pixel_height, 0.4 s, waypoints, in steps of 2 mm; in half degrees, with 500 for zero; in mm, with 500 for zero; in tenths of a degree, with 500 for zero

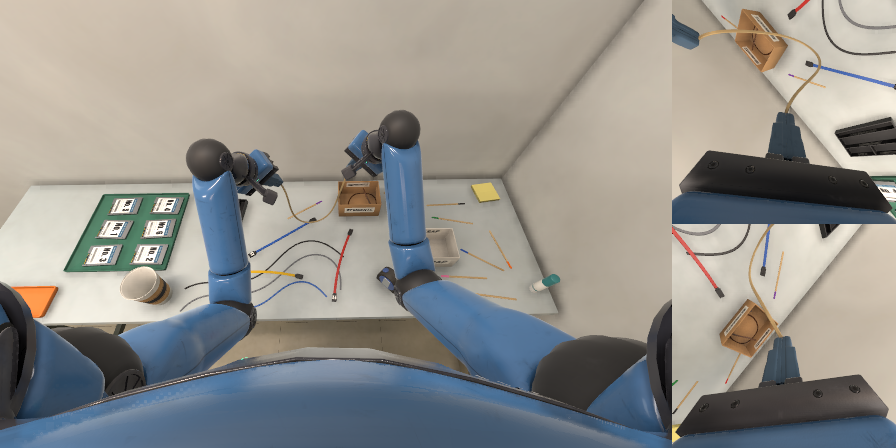R 42 535 496, -34 85 40, -76 -50 42, 0. L -153 536 450, 31 82 49, -75 52 -40, 0. Base. Camera 1596, 0 86 51, 100 0 0

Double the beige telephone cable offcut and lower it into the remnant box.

R361149539529469494501 L312156539519532507501 B500500500
